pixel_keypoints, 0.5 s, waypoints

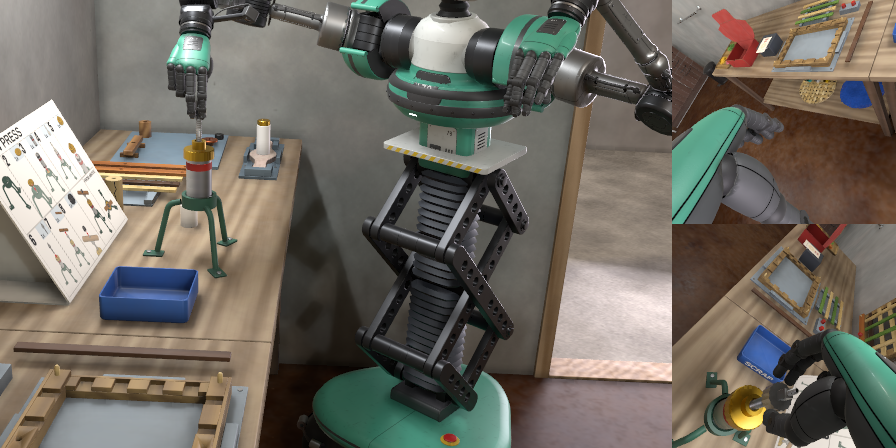R -259 -218 1586, -6 93 35, 1 35 -94, 34, tips 15 22 125, 24 71 125, 6 71 125, -10 40 66, -22 40 59. L 309 -195 1343, -6 93 35, 65 -23 73, 96, tips 15 12 123, 21 -106 124, 4 -106 125, -13 -107 122, -28 -104 102. Base. Camera 1472, 5 -93 -35

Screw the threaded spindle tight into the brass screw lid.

R362233500352325494374333506t500500500i500500500m500500500r500500500l501499501 L701203500707310500673324500 B500500500
